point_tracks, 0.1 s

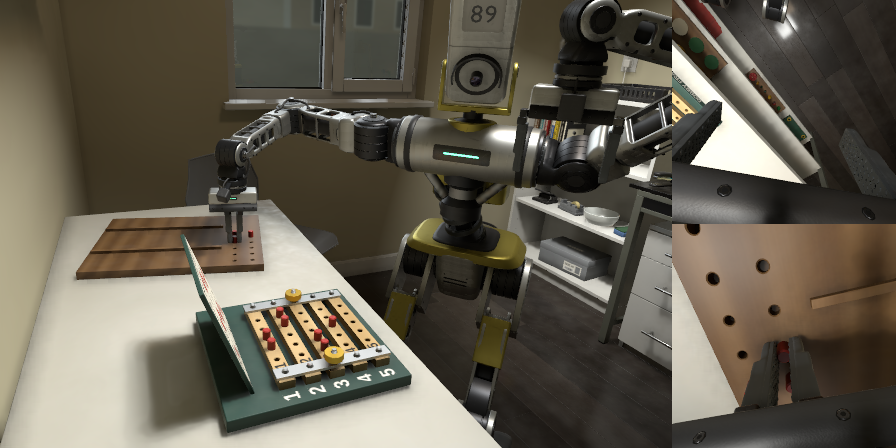R -249 32 1185, -4 94 35, -98 3 -19, 11. L 341 -85 737, -4 94 35, 89 19 -40, 110. Base. Camera 486, 4 -94 -35
0: (231.9, 189.2, 1.143)
1: (240.1, 236.0, 1.188)
2: (227.1, 236.4, 1.182)
10: (575.0, 86.3, 0.695)
11: (605.9, 174.0, 0.711)
12: (513.7, 161.7, 0.763)
base: (0.000, 0.000, 0.000)

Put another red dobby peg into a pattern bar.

0: (231.7, 183.9, 1.139)
1: (237.7, 231.1, 1.182)
2: (229.2, 231.4, 1.178)
